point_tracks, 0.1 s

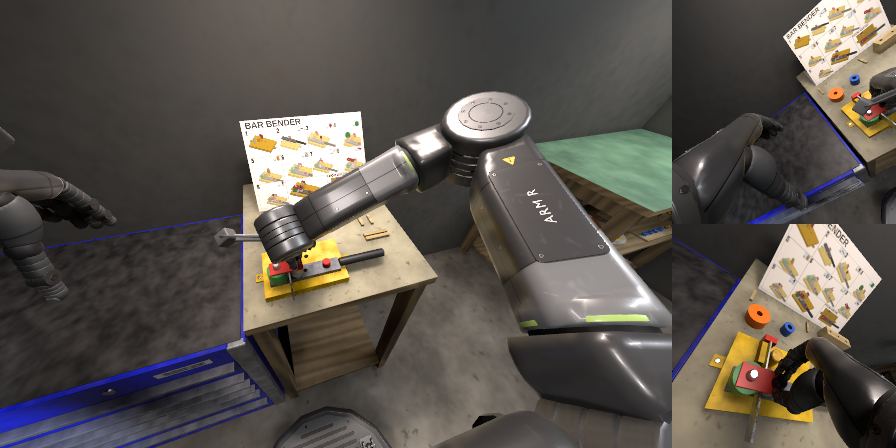R -100 86 545, -2 73 68, -3 -68 73, 17, tips 14 29 124, 24 61 126, 6 60 125, -10 43 55, -22 42 51. L -314 32 278, -1 73 68, 29 66 -70, 96, tips 15 13 123, 21 -106 124, 4 -106 125, -12 -107 121, -28 -103 103. Base. Head -17 40. Camera 519, 2 -73 -68
0: (287.7, 222.2, 0.463)
1: (293.3, 264.5, 0.532)
2: (294.8, 252.4, 0.559)
3: (0.014, 0.029, 0.124)
4: (0.024, 0.061, 0.126)
5: (0.006, 0.060, 0.125)
6: (-0.010, 0.043, 0.055)
7: (-0.022, 0.042, 0.051)
10: (-23.3, 159.6, 0.196)
11: (54.9, 289.2, 0.237)
12: (101.8, 218.9, 0.318)
13: (0.015, 0.013, 0.123)
14: (0.021, -0.106, 0.124)
15: (0.004, -0.106, 0.125)
16: (-0.012, -0.107, 0.121)
17: (-0.028, -0.103, 0.103)
base: (0.000, 0.000, 0.000)
head: (-0.300, 0.700)

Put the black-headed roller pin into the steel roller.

0: (287.4, 221.7, 0.461)
1: (293.0, 264.8, 0.529)
2: (294.7, 251.5, 0.558)
3: (0.014, 0.027, 0.124)
4: (0.024, 0.062, 0.126)
5: (0.006, 0.063, 0.125)
6: (-0.010, 0.044, 0.055)
10: (-22.9, 159.6, 0.196)
11: (55.1, 289.1, 0.238)
12: (101.9, 218.8, 0.318)
16: (-0.012, -0.106, 0.122)
17: (-0.028, -0.104, 0.102)
